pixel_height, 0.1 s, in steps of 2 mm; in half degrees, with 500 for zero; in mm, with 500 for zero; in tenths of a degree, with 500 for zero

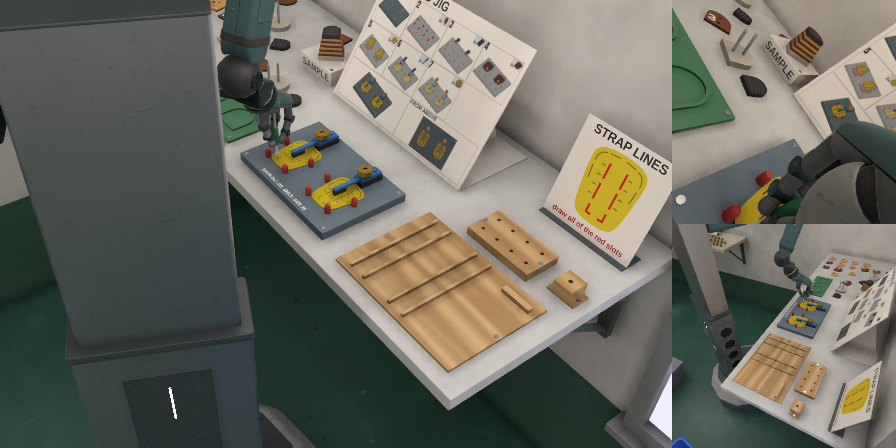R -105 931 1266, 0 100 0, 52 0 86, 1, tips 15 38 124, 24 51 125, 6 57 124. Base. Camera 1823, 1 67 74, 100 -2 0

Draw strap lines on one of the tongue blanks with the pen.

R274138446499500500499t500508498i499496499m500493497 B500500500
